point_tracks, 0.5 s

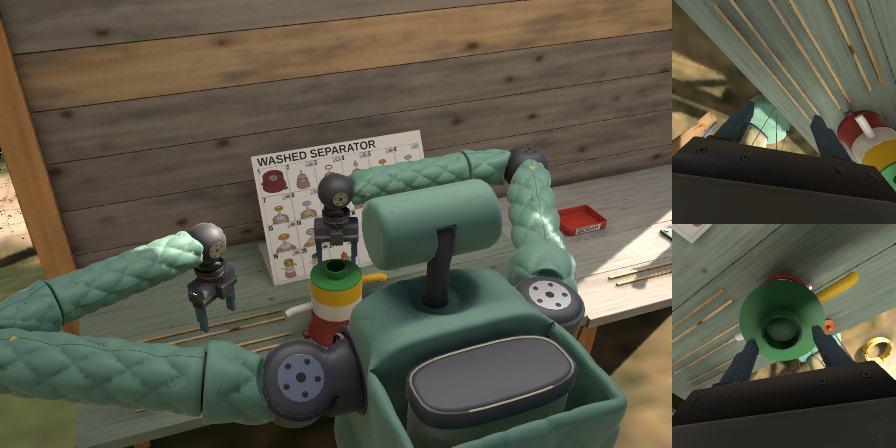R 2 95 1635, 1 84 54, 100 -2 1, 76. L -277 216 1470, 2 84 55, 56 -46 69, 79. Base. Camera 1199, -2 -84 -54
0: (335.2, 220.7, 1.570)
1: (317.5, 259.8, 1.634)
2: (354.1, 258.9, 1.635)
10: (210.1, 274.3, 1.405)
11: (231.1, 303.1, 1.505)
12: (202.1, 327.0, 1.436)
base: (0.000, 0.000, 0.000)

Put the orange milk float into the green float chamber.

0: (368.9, 228.4, 1.506)
1: (356.3, 268.9, 1.570)
2: (379.9, 267.6, 1.573)
10: (210.4, 274.2, 1.404)
11: (231.4, 303.0, 1.504)
12: (202.3, 327.0, 1.435)
